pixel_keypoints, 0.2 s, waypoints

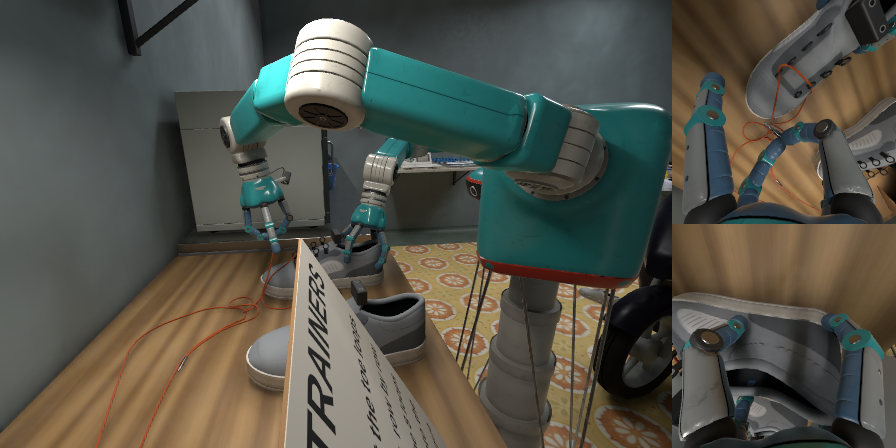R 55 82 758, -23 97 -1, 81 18 -55, 91, tips 0 -57 123, 59 0 123, 0 48 123, -54 0 123. L -129 28 675, 21 93 29, 95 -27 18, 0, tips 0 6 113, 81 0 120, 0 -7 113, -81 0 120. Base. Camera 364, -3 -95 -30

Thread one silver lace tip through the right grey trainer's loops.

R534476501506545495541559506t500538494i453489491m498463490r548490486 L434441487461521480452527482t500483484i500500500m500525474r501500500 B500500500
